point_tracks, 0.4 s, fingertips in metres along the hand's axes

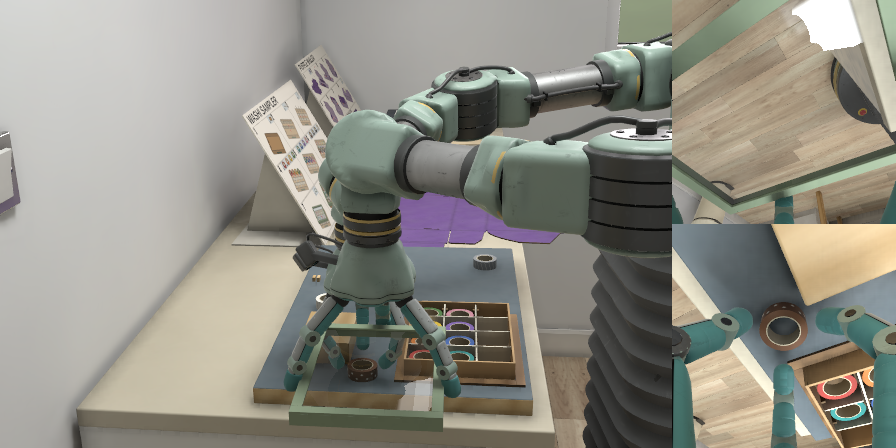R 34 169 1121, 4 95 32, 89 -18 41, 53, tips 0 -35 147, 30 17 147, -30 17 147. L 43 156 922, 4 95 32, 14 -32 94, 142, tips 0 93 139, 82 -47 138, -82 -47 138. Base. Camera 578, -4 -95 -32
0: (358.3, 266.3, 1.083)
1: (336.5, 357.4, 1.106)
2: (384.9, 344.3, 1.136)
3 thumb: (0.000, -0.035, 0.147)
4 index: (0.030, 0.017, 0.147)
5 middle: (-0.030, 0.017, 0.147)
10: (372.2, 263.5, 0.883)
11: (381.7, 333.3, 0.997)
12: (367.0, 405.0, 0.846)
13 thumb: (0.000, 0.093, 0.139)
14 index: (0.082, -0.047, 0.138)
15 middle: (-0.082, -0.047, 0.138)
base: (0.000, 0.000, 0.000)

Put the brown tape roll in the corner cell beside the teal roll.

0: (358.8, 270.0, 1.084)
1: (340.2, 359.9, 1.109)
2: (381.9, 348.5, 1.135)
3 thumb: (0.000, -0.027, 0.147)
4 index: (0.026, 0.014, 0.147)
5 middle: (-0.025, 0.015, 0.147)
10: (372.3, 263.5, 0.883)
11: (381.8, 333.3, 0.997)
12: (367.1, 405.1, 0.845)
13 thumb: (0.001, 0.090, 0.140)
14 index: (0.076, -0.046, 0.141)
15 middle: (-0.077, -0.045, 0.141)
